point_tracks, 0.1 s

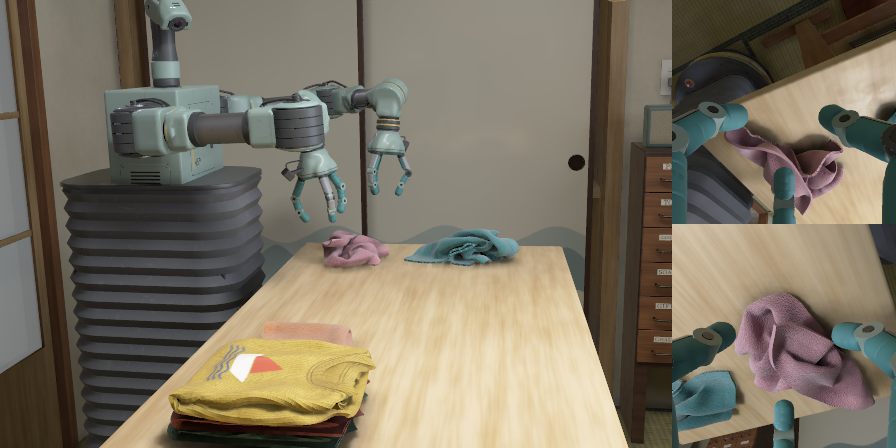R -23 -24 1851, 20 96 21, -29 -15 94, 80, tips 0 -48 147, 41 24 146, -42 24 147. L 121 -89 2077, -7 99 9, 99 8 -10, 60, tips 0 38 147, 34 -19 147, -33 -19 146. Base. Camera 1290, -3 -98 -20
0: (314.0, 161.3, 1.826)
1: (331.3, 215.5, 1.804)
2: (318.8, 209.5, 1.899)
3: (0.000, -0.048, 0.147)
4: (0.041, 0.024, 0.146)
5: (-0.042, 0.024, 0.147)
10: (385.8, 141.3, 2.066)
11: (398.0, 189.4, 2.073)
12: (366.7, 187.1, 2.081)
13: (0.000, 0.038, 0.147)
14: (0.034, -0.019, 0.147)
15: (-0.033, -0.019, 0.146)
base: (0.000, 0.000, 0.000)

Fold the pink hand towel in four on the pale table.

0: (315.6, 162.1, 1.826)
1: (330.0, 216.2, 1.812)
2: (321.5, 210.7, 1.891)
3: (0.000, -0.041, 0.147)
4: (0.031, 0.018, 0.146)
5: (-0.032, 0.018, 0.147)
10: (380.4, 142.8, 2.072)
11: (389.2, 190.4, 2.077)
12: (364.9, 188.8, 2.082)
13: (0.000, 0.028, 0.144)
14: (0.021, -0.012, 0.143)
15: (-0.020, -0.012, 0.142)
